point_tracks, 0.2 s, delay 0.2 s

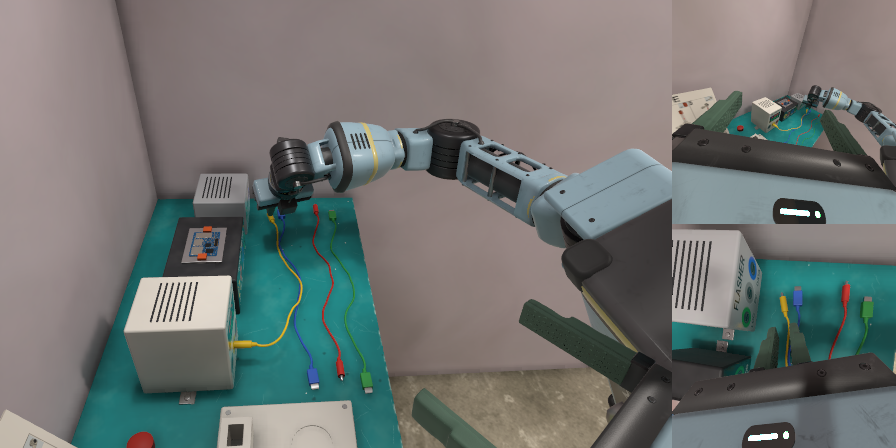R -130 -33 1049, -25 35 90, 92 -21 33, 17. L 103 91 321, -66 -43 62, 75 -36 55, 110. Base. Camera 1469, 5 -79 -61
0: (283.6, 184.3, 0.940)
1: (267.1, 209.4, 1.042)
2: (283.3, 205.9, 1.055)
10: (692.3, 503.4, 0.246)
11: (541.3, 314.9, 0.356)
12: (426.5, 418.3, 0.285)
base: (0.000, 0.000, 0.000)

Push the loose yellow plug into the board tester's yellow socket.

0: (282.4, 182.5, 0.947)
1: (267.3, 207.0, 1.051)
2: (283.6, 203.9, 1.062)
10: (692.5, 504.2, 0.246)
11: (541.4, 315.3, 0.356)
12: (426.5, 418.9, 0.285)
